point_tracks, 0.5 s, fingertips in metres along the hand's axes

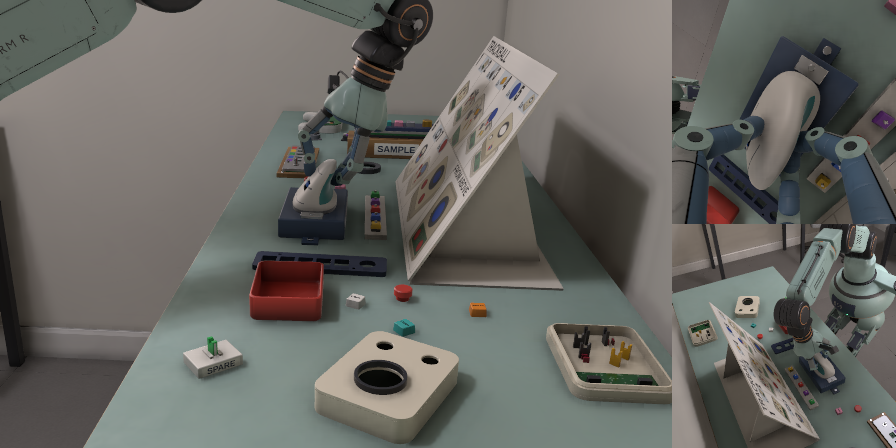R -10 -73 1046, -38 86 34, 92 37 9, 19, tips 0 -28 146, 6 11 142, -5 11 142. Base. Camera 375, 2 -94 -35
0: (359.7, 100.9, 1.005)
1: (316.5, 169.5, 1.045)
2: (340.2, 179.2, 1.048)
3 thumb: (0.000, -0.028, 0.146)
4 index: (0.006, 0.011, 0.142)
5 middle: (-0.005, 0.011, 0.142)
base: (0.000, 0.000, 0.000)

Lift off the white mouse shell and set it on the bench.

0: (360.0, 89.4, 0.999)
1: (321.3, 160.8, 1.039)
2: (335.4, 166.6, 1.042)
3 thumb: (0.000, 0.001, 0.131)
4 index: (-0.015, -0.009, 0.123)
5 middle: (0.015, -0.009, 0.122)
